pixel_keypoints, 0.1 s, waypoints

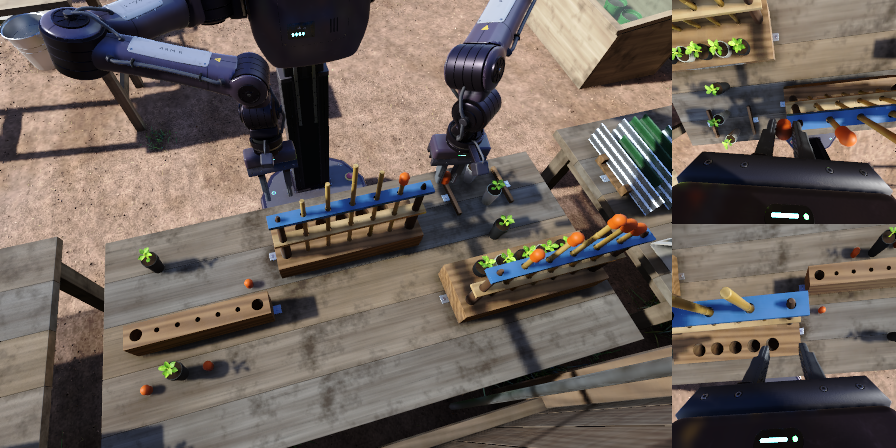R -137 -75 909, 8 74 67, -97 22 -13, 41. L 248 -106 860, 0 48 88, -100 5 -3, 22. Base. Camera 1780, 1 -47 -88

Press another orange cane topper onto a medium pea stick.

R432387501455448500429456500 L606345411586406423595406423 B500500500
